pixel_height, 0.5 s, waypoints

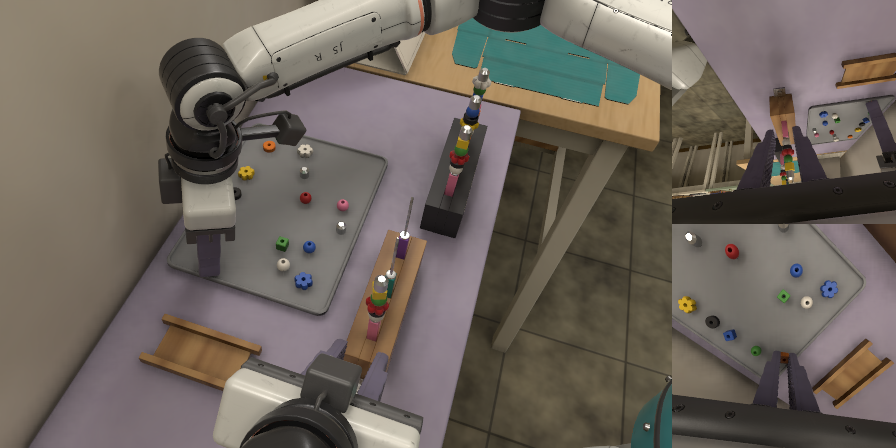R -136 582 392, -12 99 -3, 20 0 -98, 12. L 33 494 222, 24 71 66, -94 1 33, 28. Base. Camera 605, 2 79 61, 100 -3 0

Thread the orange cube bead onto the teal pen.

R210248046500501500488 L356361111 B500500500
